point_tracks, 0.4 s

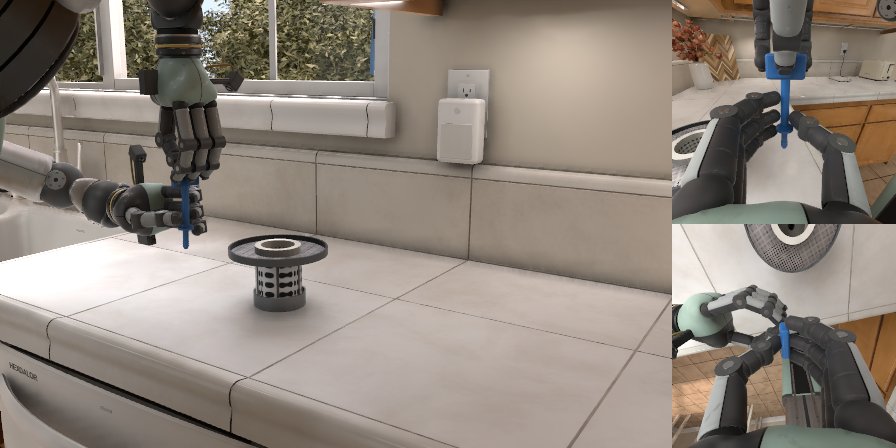R -203 -74 935, 1 98 21, 72 14 -68, 5, tips 0 -10 143, 23 10 145, 0 12 146, -23 11 145. L -212 -11 958, 69 9 -72, -72 21 -66, 9, tips 0 15 144, 23 -13 146, 0 -12 146, -23 -14 147. Base. Camera 357, 0 -97 -22
0: (179.3, 77.5, 0.910)
1: (179.3, 167.6, 0.944)
2: (189.8, 169.1, 0.927)
3: (0.000, -0.010, 0.143)
4: (0.023, 0.010, 0.145)
5: (0.000, 0.012, 0.146)
6: (-0.023, 0.011, 0.145)
10: (139.7, 208.2, 1.044)
11: (172.5, 216.9, 0.948)
12: (190.8, 212.5, 0.968)
13: (0.000, 0.015, 0.144)
14: (0.023, -0.013, 0.146)
15: (0.000, -0.012, 0.146)
16: (-0.023, -0.014, 0.147)
base: (0.000, 0.000, 0.000)

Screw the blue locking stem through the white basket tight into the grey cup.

0: (179.4, 77.5, 0.910)
1: (180.2, 167.7, 0.942)
2: (188.7, 169.0, 0.929)
3: (0.000, 0.004, 0.136)
4: (0.023, 0.002, 0.142)
5: (0.000, 0.001, 0.141)
6: (-0.023, 0.005, 0.142)
10: (137.5, 208.1, 1.049)
11: (162.9, 218.4, 0.945)
12: (194.9, 210.8, 0.979)
13: (0.000, 0.025, 0.144)
14: (0.023, -0.024, 0.147)
15: (0.000, -0.024, 0.146)
16: (-0.023, -0.024, 0.147)
